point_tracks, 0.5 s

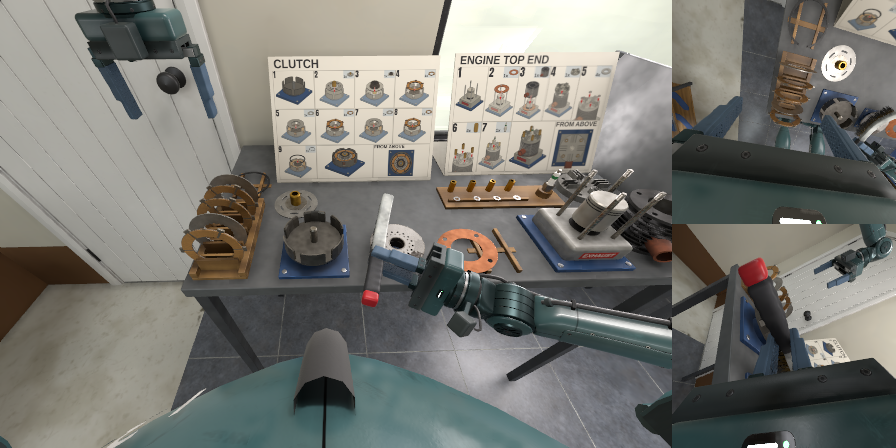R 71 59 443, -91 -33 24, 13 -79 -60, 17. L -258 -181 412, 0 70 72, 100 -2 2, 110. Base. Camera 434, 0 -70 -72
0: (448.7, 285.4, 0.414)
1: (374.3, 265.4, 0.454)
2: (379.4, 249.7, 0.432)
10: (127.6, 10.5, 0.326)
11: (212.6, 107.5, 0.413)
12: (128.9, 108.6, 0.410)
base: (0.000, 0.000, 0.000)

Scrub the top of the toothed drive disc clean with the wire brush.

0: (481.4, 288.7, 0.414)
1: (405.3, 265.7, 0.450)
2: (408.7, 257.1, 0.439)
10: (128.3, 10.9, 0.327)
11: (212.9, 107.6, 0.414)
12: (129.5, 108.7, 0.411)
